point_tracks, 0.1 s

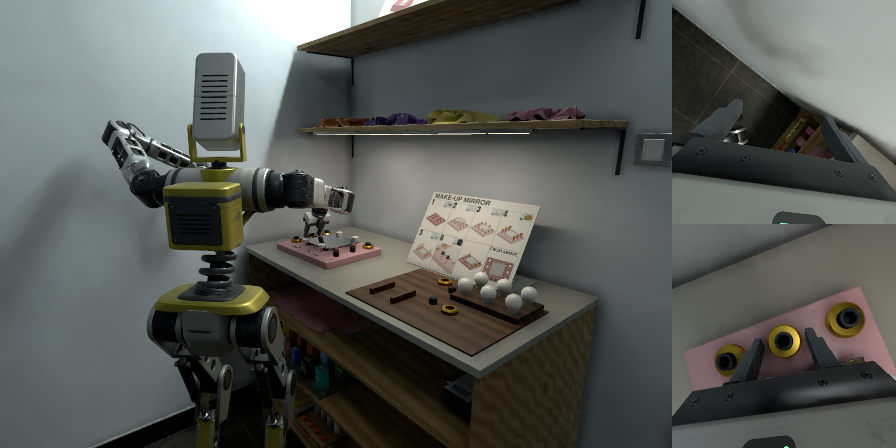R -108 45 1778, -26 74 63, 86 -12 50, 58. L -563 -16 1540, -29 88 37, 47 -20 86, 110. Base. Camera 493, -1 -97 -22
0: (317.4, 213.0, 1.703)
1: (303.6, 234.0, 1.759)
2: (318.8, 231.7, 1.798)
10: (197.0, 191.2, 1.495)
11: (204.5, 215.9, 1.595)
12: (178.6, 222.3, 1.484)
base: (0.000, 0.000, 0.000)

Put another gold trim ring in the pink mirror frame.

0: (320.2, 209.6, 1.685)
1: (306.2, 230.9, 1.741)
2: (321.5, 228.6, 1.780)
